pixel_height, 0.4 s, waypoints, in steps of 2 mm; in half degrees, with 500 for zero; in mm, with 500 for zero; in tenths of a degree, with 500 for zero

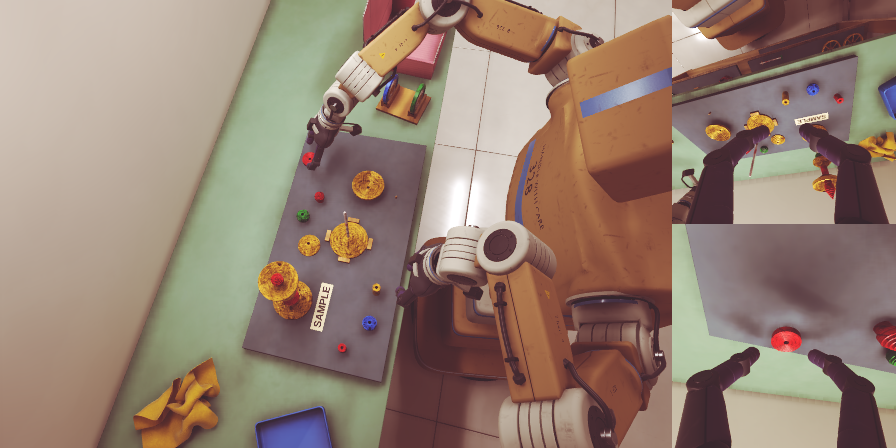R -142 973 597, -42 91 -1, 2 0 -100, 56, tips 0 -36 146, 0 36 147. L 68 807 216, -27 95 14, -45 0 -90, 34, tips 0 26 146, 0 -24 147. Base. Camera 1853, -7 92 38, 100 8 0

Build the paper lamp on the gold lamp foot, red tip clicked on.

R310156429500500500490t500505500i500495500 L406277522500500500499t500500499i500500500 B501500500
